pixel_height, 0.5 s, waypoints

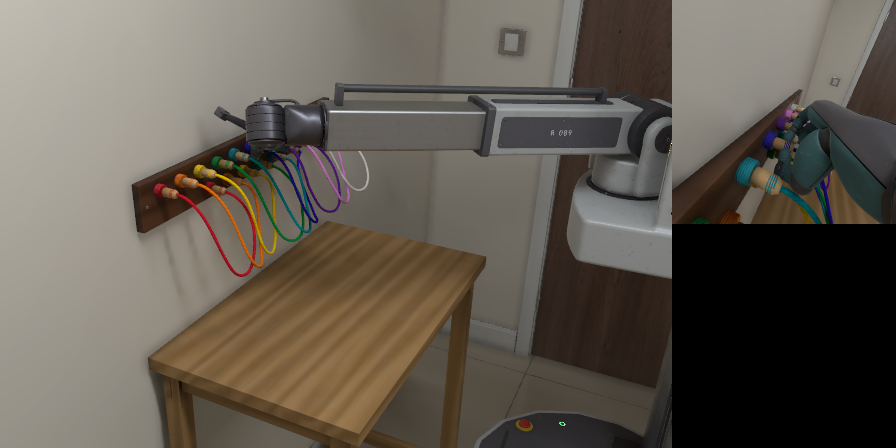R -156 470 1387, -34 81 49, 41 -34 85, 0, tips 14 37 104, 19 59 103, 7 33 70, -8 29 65, -17 31 57. Base. Camera 784, 0 42 91, 100 -1 0

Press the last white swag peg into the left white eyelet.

R260152312500500500500t508529473i508472473m500500500r500501498l501500501 B501500499
